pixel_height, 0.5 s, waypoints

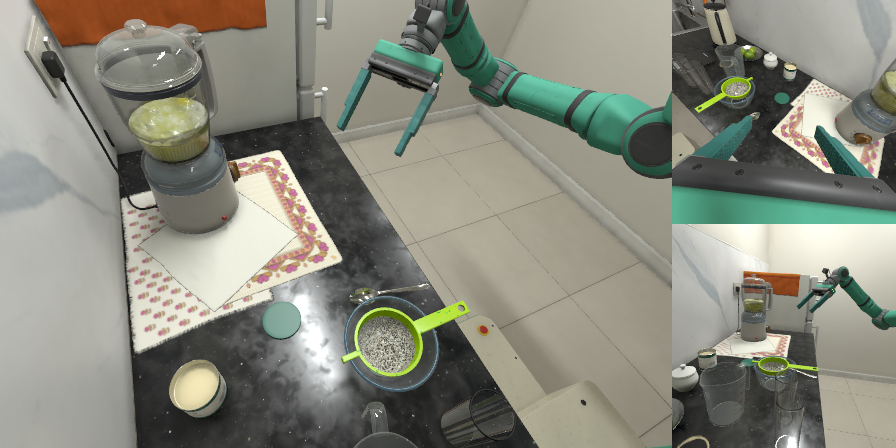R 96 396 531, -41 66 -63, -84 1 55, 116. Camera 668, 6 78 62, 100 -7 0

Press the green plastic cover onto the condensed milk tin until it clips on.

R338190216513506491497
